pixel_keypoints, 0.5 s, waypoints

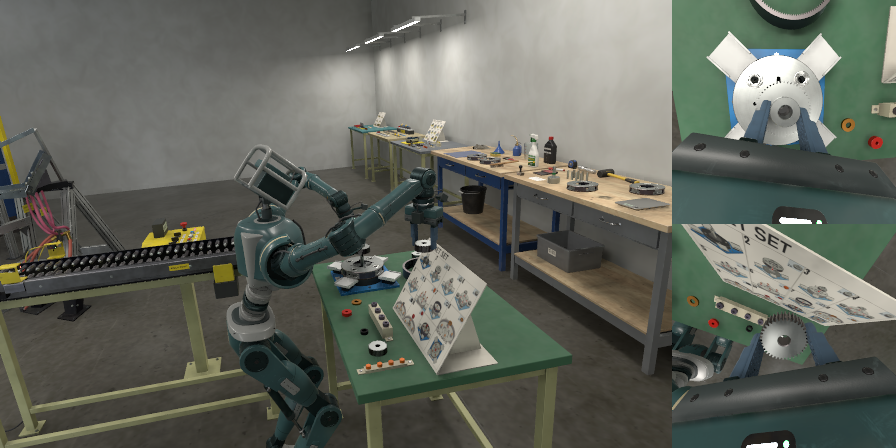R 276 61 1411, 7 95 30, 74 15 -66, 55. L 100 80 1920, 43 87 24, -5 28 -96, 36. Base. Camera 819, -8 -95 -29

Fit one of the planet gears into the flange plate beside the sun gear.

R586472500577525497595530502 L511501506522538515522535497 B500500500
